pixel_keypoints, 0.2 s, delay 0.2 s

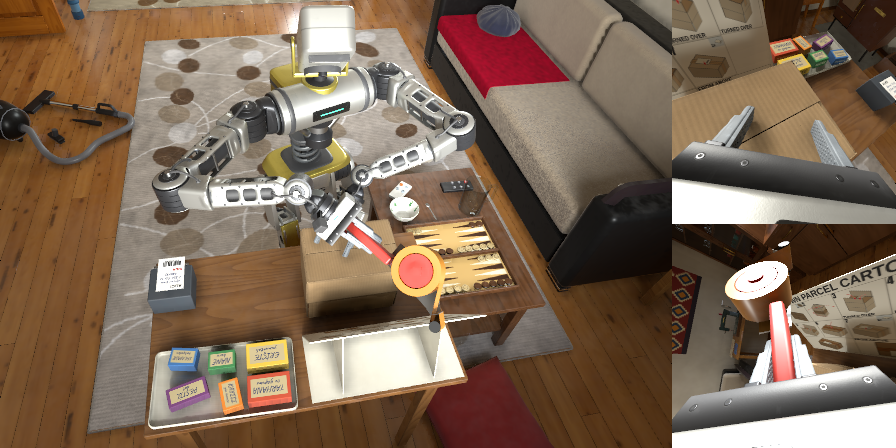R 83 45 1052, 79 59 16, -61 77 21, 22. L -12 60 1270, -40 91 7, -87 -40 29, 80. Base. Camera 1215, 4 -65 -76

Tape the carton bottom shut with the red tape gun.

R531446469566484517559493513 L512475504479523506511545507 B500500500
